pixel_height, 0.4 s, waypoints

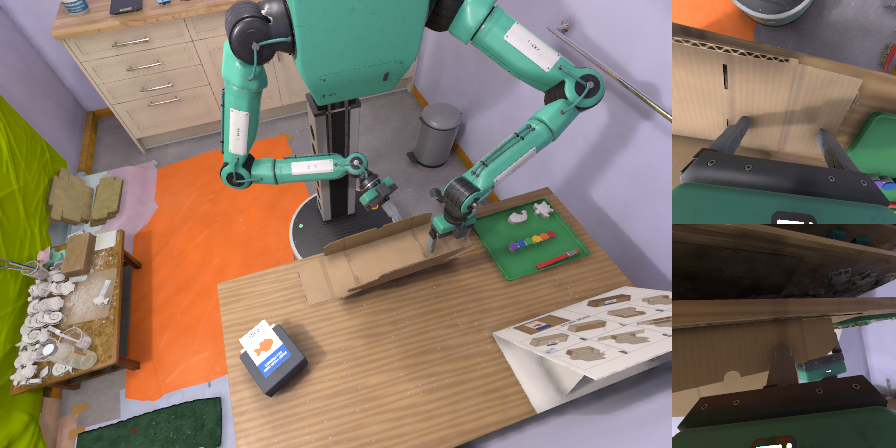R 163 840 558, 59 40 -70, 76 1 65, 0. L 312 881 493, 4 99 -12, 94 0 33, 100. Base. Camera 896, -3 84 54, 100 3 0

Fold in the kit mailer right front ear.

R371215044531497497501 L445244003500501500501 B500500500
